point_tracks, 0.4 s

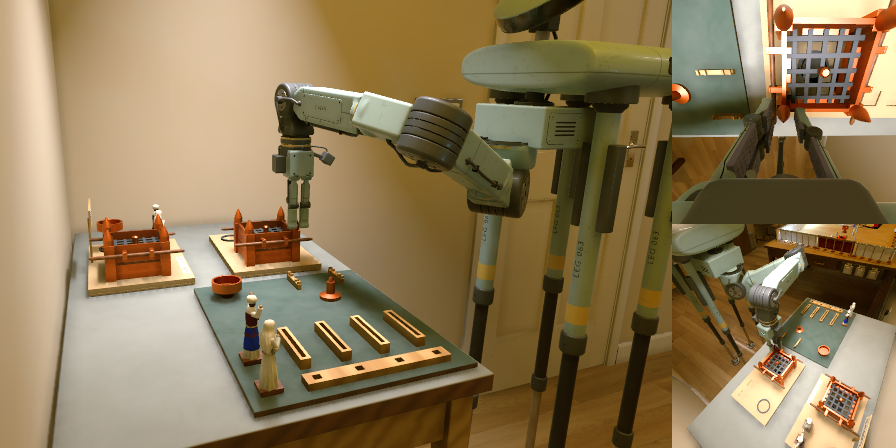R -88 -13 1121, -3 97 25, -39 -24 89, 26. Base. Camera 383, 3 -97 -25
0: (294.7, 161.0, 1.091)
1: (297.7, 219.3, 1.100)
2: (290.7, 214.4, 1.142)
base: (0.000, 0.000, 0.000)

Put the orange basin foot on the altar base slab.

0: (294.8, 154.9, 1.088)
1: (297.8, 213.4, 1.097)
2: (290.8, 208.7, 1.138)
